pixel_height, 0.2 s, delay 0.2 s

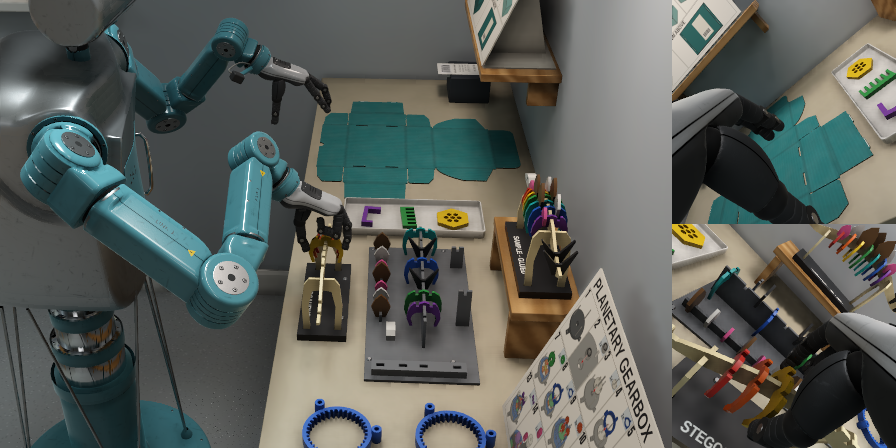R -22 894 1320, 9 100 -3, 99 -9 -5, 38, tips 16 11 125, 15 83 125, 6 45 63. L -80 826 1734, 20 98 2, -97 21 -11, 96, tips 15 12 123, 21 -106 124, 4 -106 125. Base. Camera 1013, 0 54 84, 100 0 0

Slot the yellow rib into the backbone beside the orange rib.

R324246114500500500485t501514499i501487499m500500501 L300112187
